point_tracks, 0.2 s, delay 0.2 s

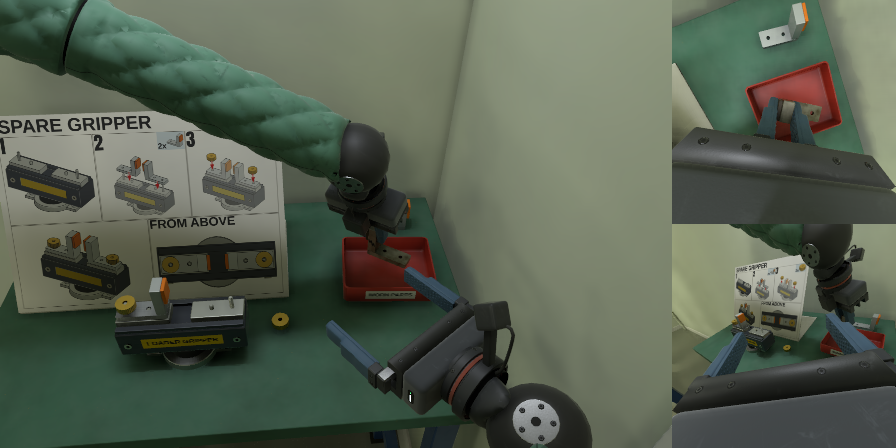R 47 92 598, -64 -46 61, 76 -45 46, 110. L 62 13 849, 18 46 87, 87 34 -36, 18. Camera 1539, 2 -75 -66
0: (459.1, 371.0, 0.524)
1: (332.1, 335.4, 0.568)
2: (415.7, 275.7, 0.628)
10: (363.5, 192.7, 0.745)
11: (384.1, 235.0, 0.842)
12: (362.8, 226.9, 0.856)

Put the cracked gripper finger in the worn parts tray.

0: (458.9, 370.9, 0.524)
1: (331.9, 335.3, 0.567)
2: (415.5, 275.7, 0.628)
10: (362.8, 206.0, 0.762)
11: (378.0, 244.0, 0.862)
12: (367.1, 239.7, 0.870)
